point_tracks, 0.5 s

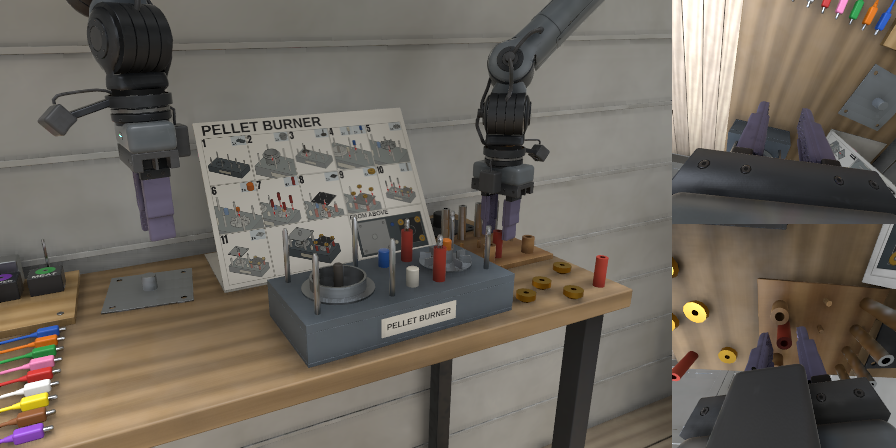R 295 11 941, 3 95 31, -62 -23 75, 32. L -213 0 617, 3 95 31, -50 -25 83, 36. Base. Camera 373, -3 -95 -31
0: (502.2, 163.7, 0.903)
1: (510.2, 232.3, 0.921)
2: (485.8, 225.6, 0.960)
10: (141.7, 121.2, 0.580)
11: (151.5, 217.3, 0.640)
12: (161.9, 229.3, 0.594)
base: (0.000, 0.000, 0.000)

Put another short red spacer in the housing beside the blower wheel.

0: (502.2, 169.9, 0.906)
1: (509.8, 238.1, 0.925)
2: (485.5, 231.2, 0.963)
10: (141.8, 121.2, 0.580)
11: (151.5, 217.3, 0.641)
12: (161.9, 229.2, 0.594)
